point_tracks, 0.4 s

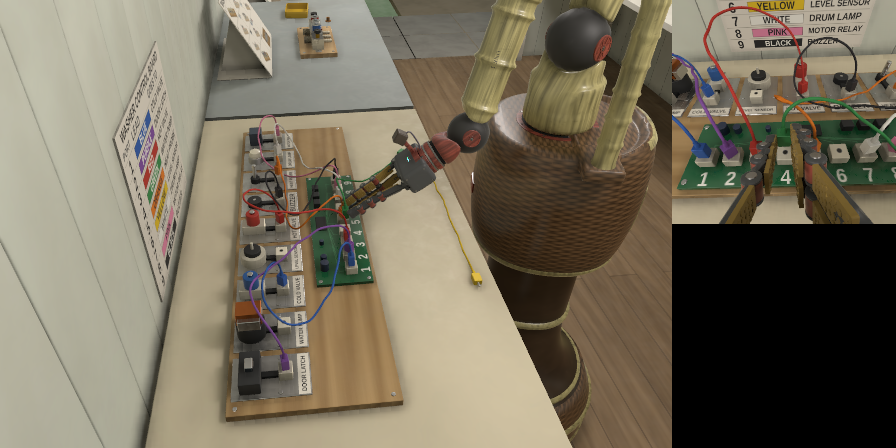R 42 -38 1197, -80 52 30, -11 -61 78, 16. Base. Camera 807, -1 -79 -62
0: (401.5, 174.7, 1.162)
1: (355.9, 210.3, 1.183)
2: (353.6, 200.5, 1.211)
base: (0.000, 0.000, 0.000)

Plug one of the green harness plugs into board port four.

0: (401.0, 175.6, 1.164)
1: (355.1, 209.1, 1.192)
2: (353.8, 203.7, 1.207)
